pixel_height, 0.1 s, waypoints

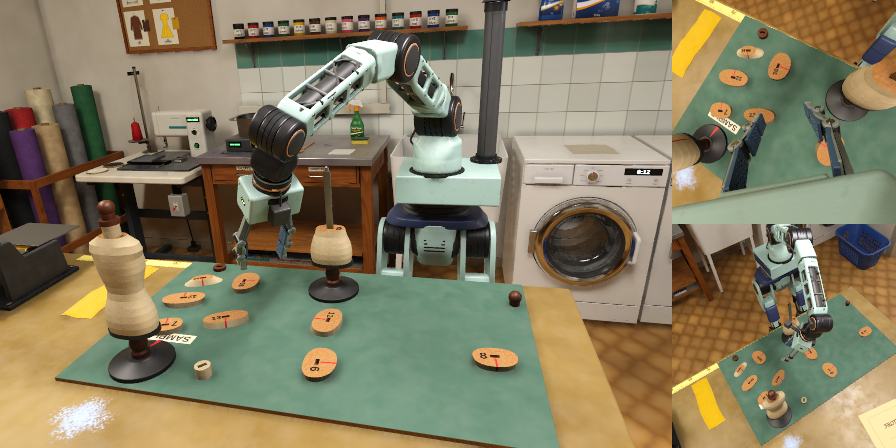R -160 368 818, -24 88 41, 86 0 51, 69. Base. Camera 517, -2 36 93, 100 5 0

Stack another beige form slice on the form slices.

R241262133499468501490 B500500500
